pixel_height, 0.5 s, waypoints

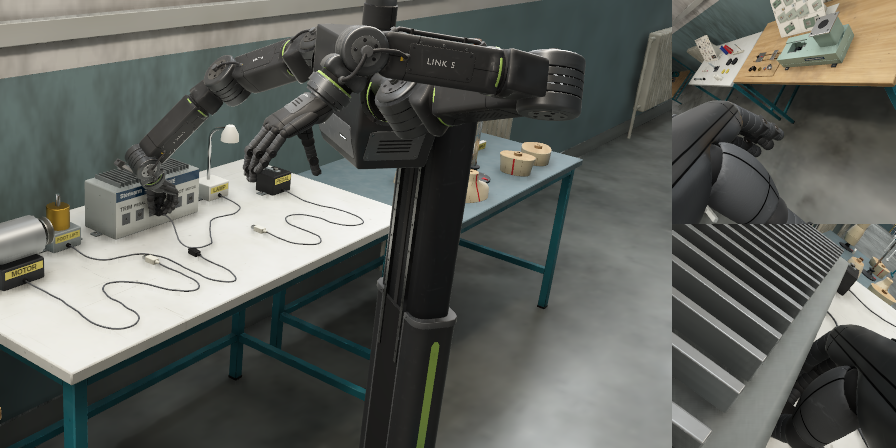R -390 878 2191, -14 98 14, 53 -4 85, 13, tips 12 26 104, 17 52 106, 3 51 105, -10 45 102, -24 46 92. L -37 410 1213, 0 100 0, 94 0 35, 81, tips 13 10 103, 18 -89 104, 3 -90 105, -11 -90 102, -24 -88 86. Base. Camera 936, 3 37 93, 100 -9 0

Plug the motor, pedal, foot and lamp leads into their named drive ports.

R156208058500500500488t502513496i500492497m500495498r500498499 L282169525 B500500500
